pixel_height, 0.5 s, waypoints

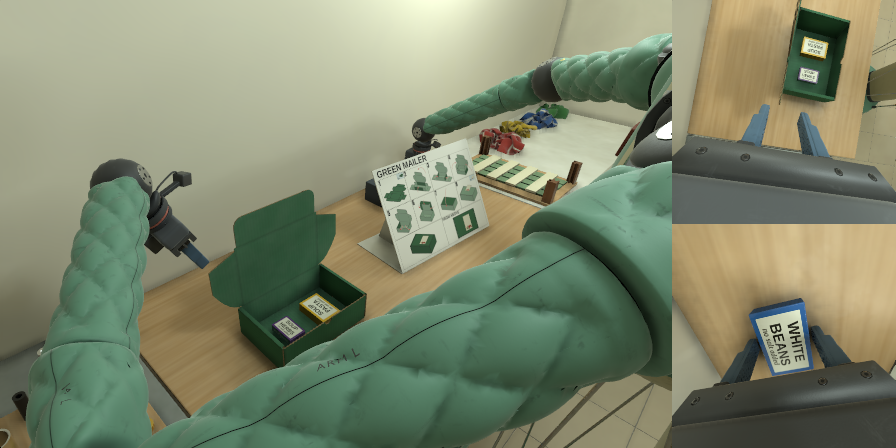R 335 757 1550, 0 100 0, 76 0 -65, 74. L -263 503 687, 32 88 35, 69 3 -72, 40. Base. Camera 770, 1 53 85, 100 -2 0

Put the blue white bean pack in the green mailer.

R416180014500500500494 L194254267500500500500 B500500500
